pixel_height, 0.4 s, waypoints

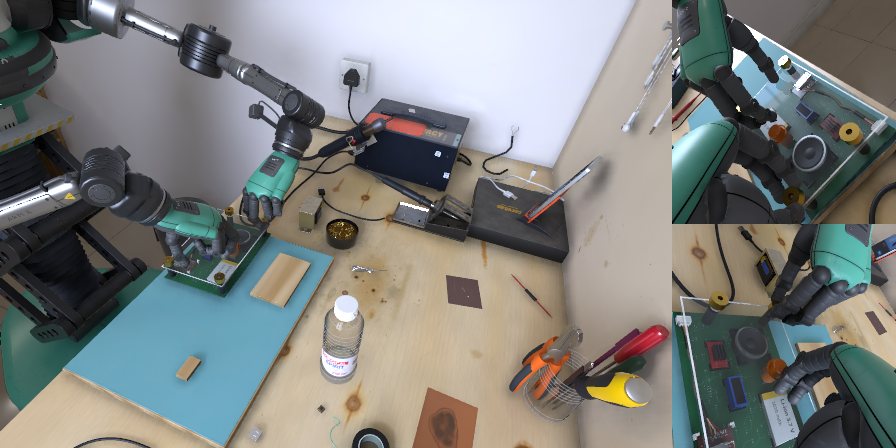R -194 497 492, 1 100 -1, 89 -1 46, 50, tips 15 14 124, 24 79 125, 6 79 125, -10 40 66, -21 39 59. L -104 495 596, 1 100 -1, 55 1 84, 8, tips 16 -34 124, 24 -59 126, 6 -55 125, -10 -42 56, -22 -41 51. Base. Camera 558, 5 64 77, 100 -7 0

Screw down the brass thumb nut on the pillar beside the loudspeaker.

R203257053500500501499t499500500i499500500m501500500r500500500l500500500 L263218062500505501492t498489497i498509497m500504498r500499499l500500500 B500500500
